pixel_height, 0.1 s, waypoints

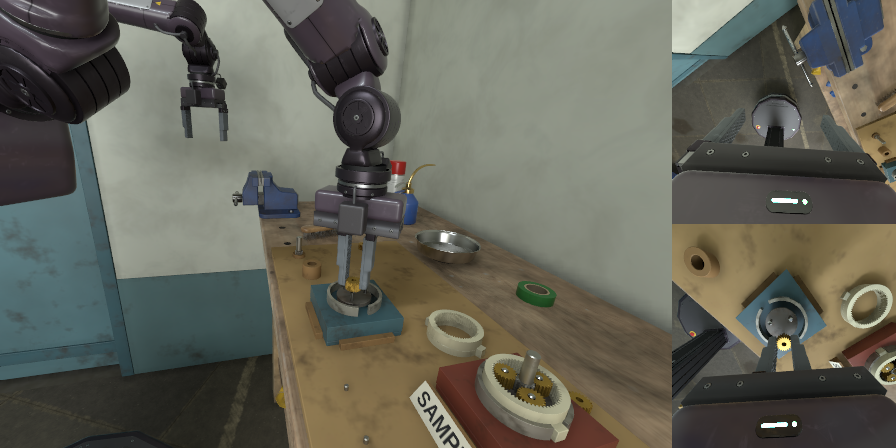R 38 201 376, 0 100 -1, 95 0 -32, 19. L -363 52 879, 0 100 0, 94 0 -33, 110. Base. Camera 291, 2 31 95, 100 -6 0

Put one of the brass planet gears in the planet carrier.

R352279084500500500481 L205134240500500500500 B500500500
